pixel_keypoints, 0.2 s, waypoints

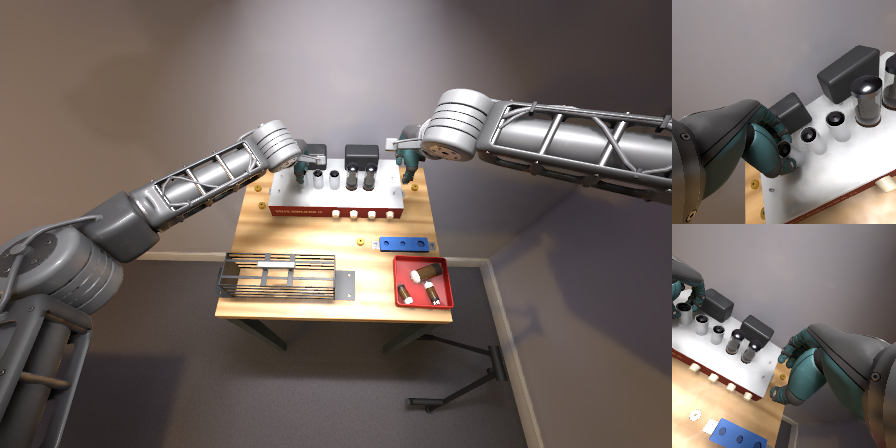R 149 -119 580, 0 52 86, 3 -86 52, 39, tips 16 20 124, 24 74 126, 6 74 125, -10 40 66. L -93 -135 718, 1 50 87, -2 87 -50, 24, tips 16 -26 124, 24 -65 125, 6 -65 125, -10 -41 61. Head 1 59. Camera 653, 0 -51 -86

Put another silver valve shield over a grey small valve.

R582347500569435497566400503t500500500m500501500r500500500 L459375508464432512465419502t501497500i500502499m500501500r500500500 E499500
